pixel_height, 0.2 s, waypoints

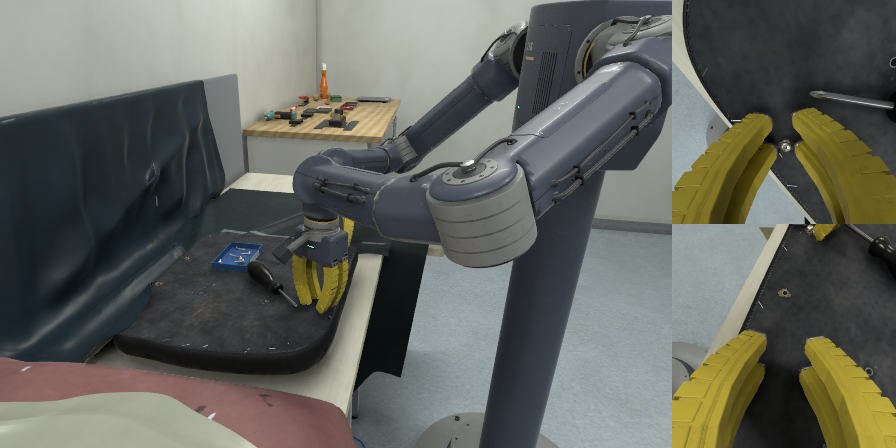R -2 468 954, 2 64 -77, -100 -2 -4, 31. L -28 481 740, -3 100 -5, -80 0 60, 15. Camera 563, 0 39 92, 100 -1 0

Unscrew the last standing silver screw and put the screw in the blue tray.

R332249089500500499499 L315301082500559500498
